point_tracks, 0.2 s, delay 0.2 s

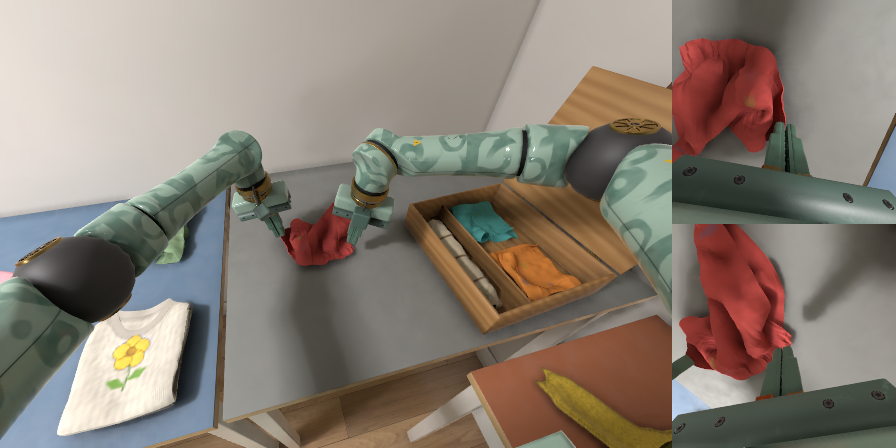R 38 30 593, -17 67 72, 96 27 -3, 0. L -136 16 631, 20 67 71, -97 25 4, 2. Base. Head -14 46. Camera 503, 0 -70 -72
0: (365.5, 196.1, 0.507)
1: (347.5, 235.0, 0.593)
2: (356.2, 237.5, 0.593)
10: (257.0, 191.3, 0.545)
11: (273.3, 230.7, 0.631)
12: (282.2, 228.4, 0.630)
base: (0.000, 0.000, 0.000)
head: (-0.251, 0.798)

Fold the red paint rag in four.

0: (362.6, 195.9, 0.511)
1: (343.7, 236.8, 0.593)
2: (360.8, 237.4, 0.598)
10: (257.0, 191.3, 0.545)
11: (272.8, 230.8, 0.631)
12: (282.6, 228.3, 0.630)
head: (-0.248, 0.799)
